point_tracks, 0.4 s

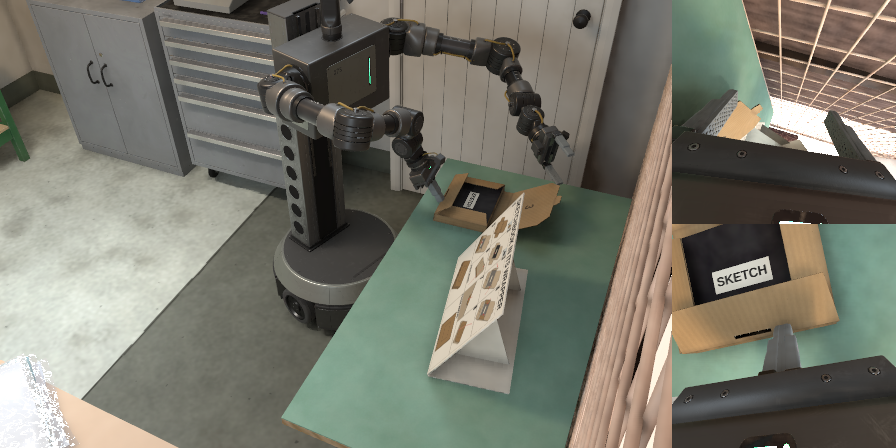R 319 -82 2023, 52 77 37, -43 61 -67, 0. L 665 -166 1919, 29 74 -60, -1 -63 -78, 110. Base. Camera 2062, -6 -76 -65
0: (420.3, 165.0, 1.979)
1: (439.7, 194.5, 2.029)
2: (437.6, 198.2, 2.016)
10: (542.8, 138.8, 1.991)
11: (568.4, 150.3, 1.868)
12: (557.0, 181.1, 1.969)
base: (0.000, 0.000, 0.000)

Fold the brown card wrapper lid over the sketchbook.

0: (420.9, 167.2, 1.982)
1: (439.7, 196.7, 2.034)
2: (437.6, 200.4, 2.021)
10: (547.7, 155.4, 2.022)
11: (573.2, 168.1, 1.900)
12: (561.3, 197.4, 2.001)
